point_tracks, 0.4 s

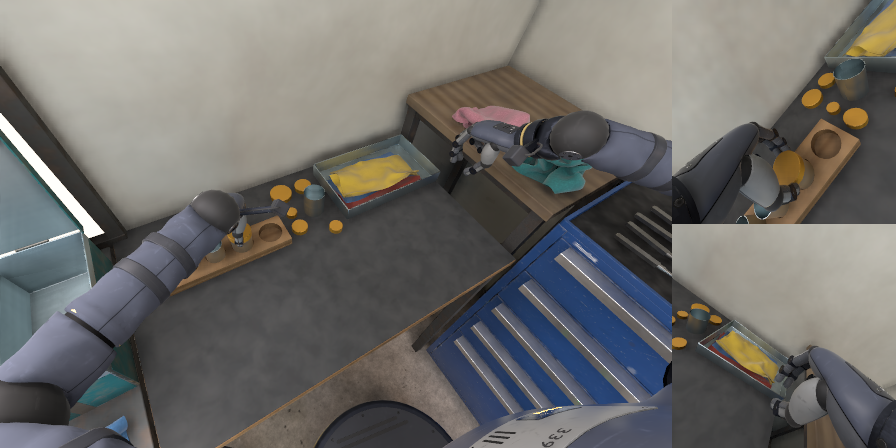R 276 -132 692, -18 44 88, -48 -82 31, 23, tips 15 28 125, 24 66 126, 6 65 125, -10 40 66, -21 39 60. L -214 14 709, -10 59 80, 22 80 -56, 44, tips 14 -17 124, 24 -75 126, 7 -76 126, -10 -43 55, -22 -42 51. Base. Camera 665, 8 -60 -80
0: (497.2, 122.7, 0.586)
1: (468.3, 169.7, 0.686)
2: (456.5, 154.7, 0.699)
3: (0.015, 0.028, 0.125)
4: (0.024, 0.066, 0.126)
5: (0.006, 0.065, 0.125)
6: (-0.010, 0.040, 0.066)
7: (-0.021, 0.039, 0.060)
10: (229.8, 193.4, 0.613)
11: (239.3, 241.4, 0.691)
12: (237.9, 218.2, 0.726)
13: (0.014, -0.017, 0.124)
14: (0.024, -0.075, 0.126)
15: (0.007, -0.076, 0.126)
16: (-0.010, -0.043, 0.055)
17: (-0.022, -0.042, 0.051)
base: (0.000, 0.000, 0.000)

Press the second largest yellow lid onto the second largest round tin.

0: (497.2, 122.7, 0.586)
1: (468.2, 169.8, 0.686)
2: (456.4, 154.7, 0.699)
3: (0.015, 0.027, 0.124)
10: (230.3, 194.9, 0.615)
11: (239.5, 239.7, 0.697)
12: (238.4, 221.8, 0.724)
13: (0.018, -0.054, 0.113)
14: (0.022, -0.057, 0.121)
15: (0.006, -0.058, 0.120)
16: (-0.010, -0.043, 0.056)
